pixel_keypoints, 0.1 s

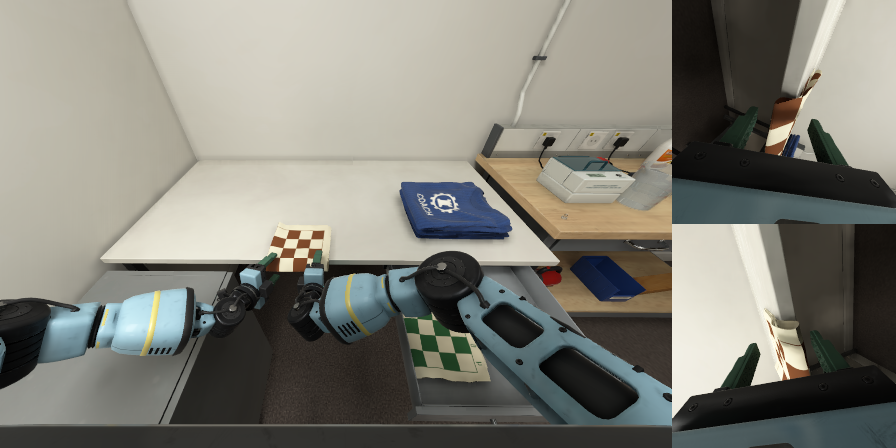R -52 127 691, 5 -41 91, 0 91 41, 71. L -194 135 699, 29 -39 88, 1 -91 -41, 71. Base. Head 0 42. Camera 1416, 0 -74 -67

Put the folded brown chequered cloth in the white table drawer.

R477594513482537511483573510 L415596511436541510439576509 B500500500 E499500
